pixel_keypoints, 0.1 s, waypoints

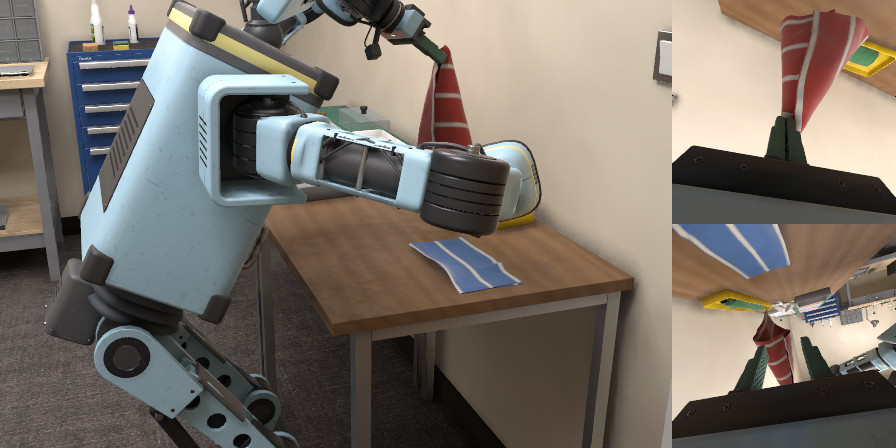R 227 -78 1443, -17 -2 98, -98 7 -17, 46. L 207 -339 1570, 76 48 42, -39 -18 90, 2. Base. Camera 1381, -1 -94 -34

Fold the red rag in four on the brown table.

R633432505636430503601432508 L565196496604251499612248495 B500500500
